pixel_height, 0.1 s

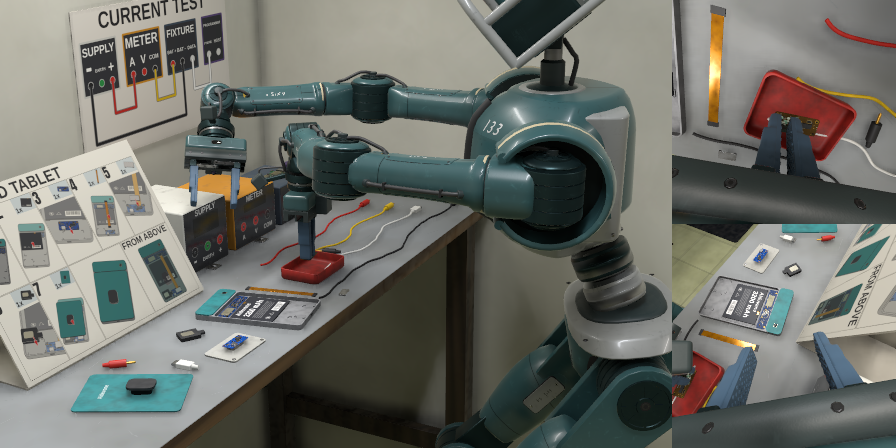R -235 551 1772, 1 69 -72, -98 -14 -14, 60. L -70 655 1774, 0 100 -1, 30 1 95, 8. Base. Camera 704, -1 32 95, 100 3 0

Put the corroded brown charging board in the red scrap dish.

L309253042500500500492
